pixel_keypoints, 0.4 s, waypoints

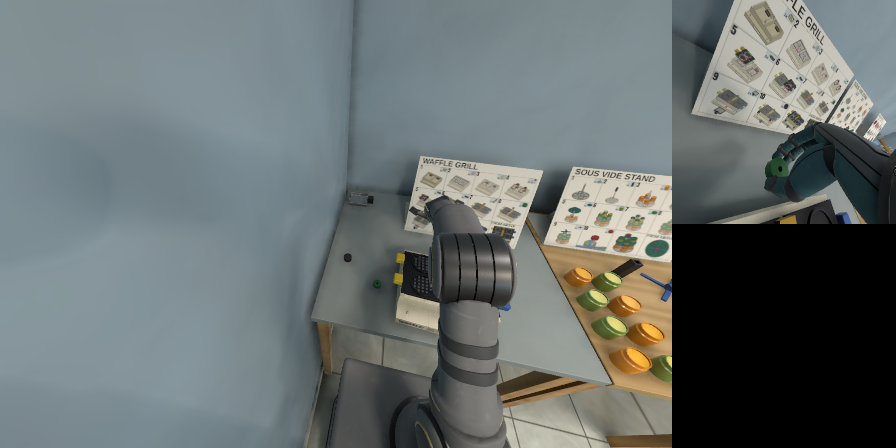R 347 47 753, 0 70 71, 83 -40 39, 19, tips 12 22 104, 21 53 106, 6 54 105. Base. Camera 694, 0 -70 -71

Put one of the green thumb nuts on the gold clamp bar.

R631503404613547416616540413t504530488i497484494m499486494 B500500500
